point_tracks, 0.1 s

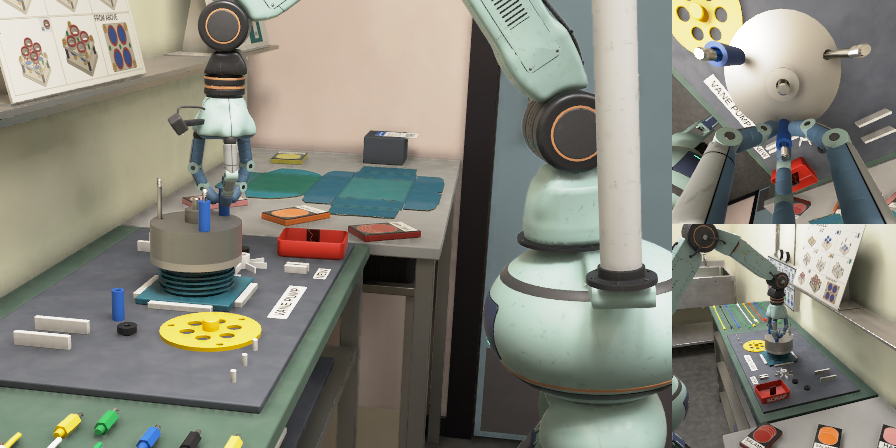R -170 -44 1423, -4 97 24, -33 -24 91, 15, tips 0 -15 146, 12 7 147, -15 8 147. Base. Camera 465, 3 -97 -24
0: (223.3, 114.6, 1.394)
1: (225.0, 196.5, 1.407)
2: (219.9, 191.5, 1.439)
3: (0.000, -0.015, 0.146)
4: (0.012, 0.007, 0.147)
5: (-0.015, 0.008, 0.147)
base: (0.000, 0.000, 0.000)

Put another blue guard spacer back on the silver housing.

0: (223.3, 109.2, 1.392)
1: (226.1, 192.2, 1.399)
2: (218.9, 185.4, 1.443)
3: (0.000, -0.024, 0.146)
4: (0.022, 0.012, 0.146)
5: (-0.023, 0.012, 0.147)
